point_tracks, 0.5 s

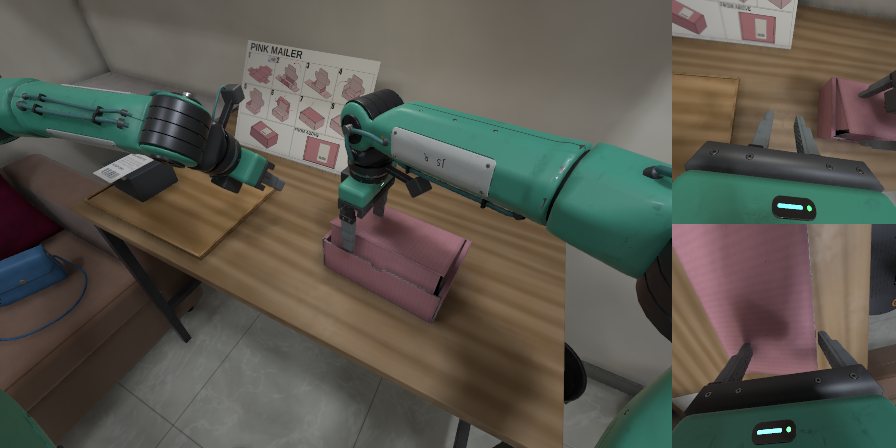R 53 3 583, 0 71 71, -57 58 -58, 97. L -124 -81 585, 37 17 91, 82 39 -41, 31. Base. Camera 523, 0 -71 -70
0: (368.2, 171.7, 0.498)
1: (378.9, 207.4, 0.617)
2: (346.3, 244.4, 0.549)
10: (224.4, 156.0, 0.476)
11: (279.1, 184.1, 0.575)
12: (259.0, 175.0, 0.596)
base: (0.000, 0.000, 0.000)

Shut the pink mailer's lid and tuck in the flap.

0: (365.6, 184.0, 0.510)
1: (376.1, 217.4, 0.628)
2: (343.9, 254.2, 0.559)
10: (224.5, 156.0, 0.476)
11: (279.2, 184.0, 0.575)
12: (259.1, 174.9, 0.596)
base: (0.000, 0.000, -0.001)
